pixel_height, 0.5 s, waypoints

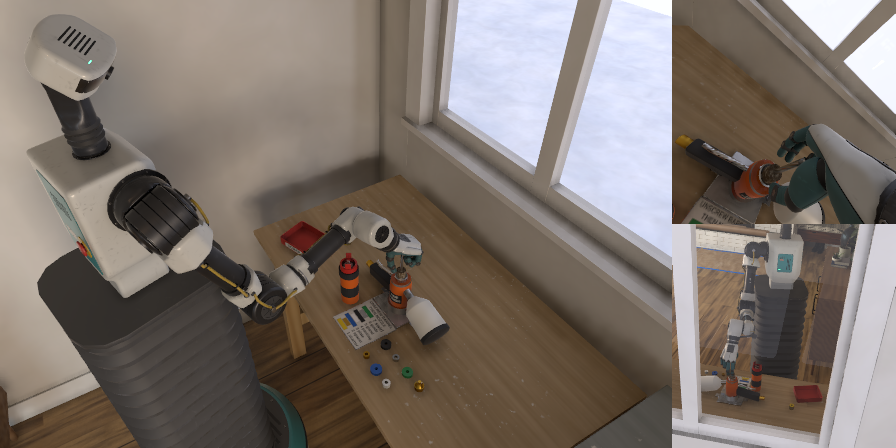R 127 1035 987, 0 100 0, 87 0 49, 37, tips 15 21 124, 24 73 125, 6 73 125, -10 40 66, -21 39 59. Base. Camera 1213, -3 66 75, 100 5 0

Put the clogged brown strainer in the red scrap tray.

R401269158500500500501t500500500i500500500m500500500r500500500l499500500 B500500500
